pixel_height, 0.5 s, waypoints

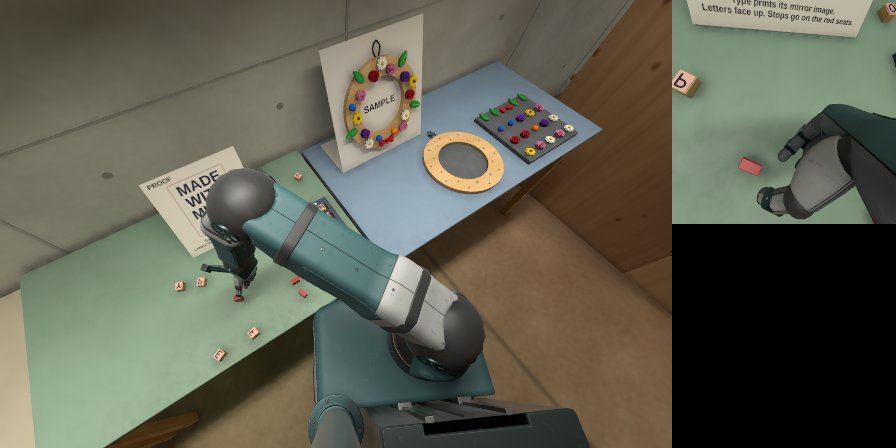R -294 879 248, -24 81 -54, 9 57 82, 22, tips 15 21 124, 15 73 126, 6 43 74. Base. Camera 945, 0 87 49, 100 0 0

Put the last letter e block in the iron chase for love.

R220336064528405525500t500499500i500499500m500500500 B500500500
